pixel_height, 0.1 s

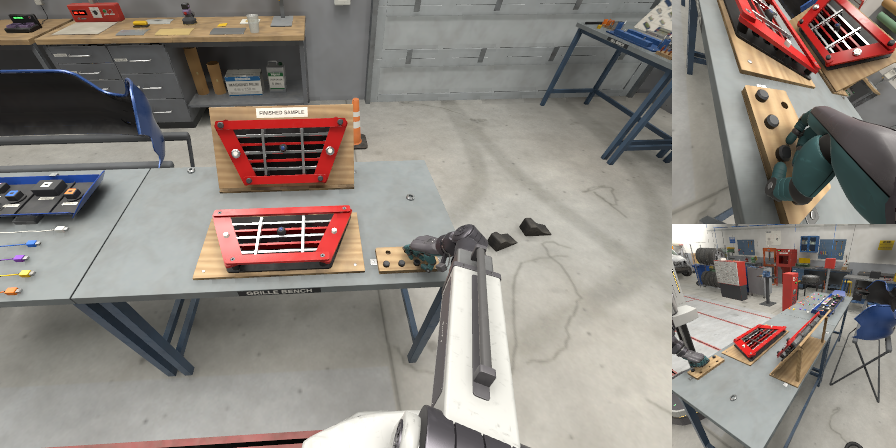R 265 800 573, 1 100 0, -69 0 72, 14, tips 17 24 104, 17 70 105, 6 36 87, -9 31 79, -18 32 70. Base. Head -3 47. Camera 803, 0 73 68, 100 0 0

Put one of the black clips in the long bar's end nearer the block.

R416263000500500500499t500501500i499500501m500500500r500500500l500500501 B500500500
